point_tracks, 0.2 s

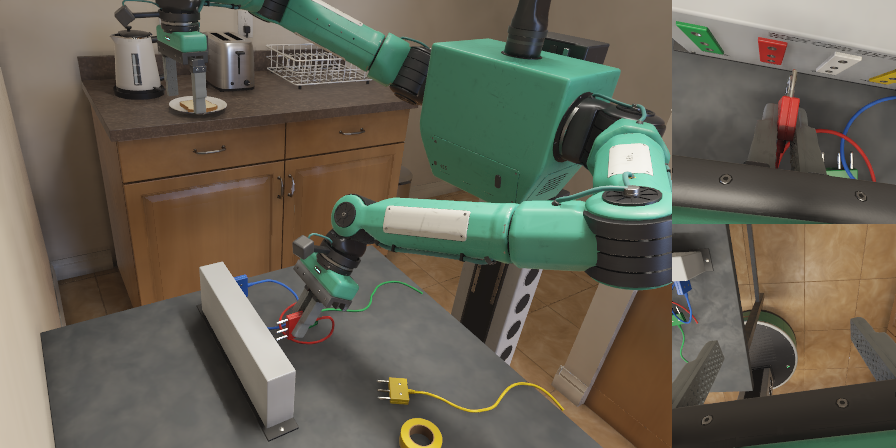R -282 -237 936, -8 86 50, -62 -43 65, 110. L -64 169 829, -49 85 20, -51 -47 72, 11. Camera 638, 8 -86 -50
0: (179.4, 28.7, 0.876)
1: (199.8, 106.0, 0.893)
2: (170.3, 87.5, 0.978)
10: (331.8, 264.9, 0.805)
11: (292.1, 319.3, 0.840)
12: (300.7, 330.8, 0.818)

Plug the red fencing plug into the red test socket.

0: (179.4, 28.7, 0.877)
1: (199.8, 106.0, 0.894)
2: (170.3, 87.5, 0.979)
10: (333.4, 278.7, 0.797)
11: (294.8, 335.2, 0.828)
12: (300.4, 342.9, 0.814)
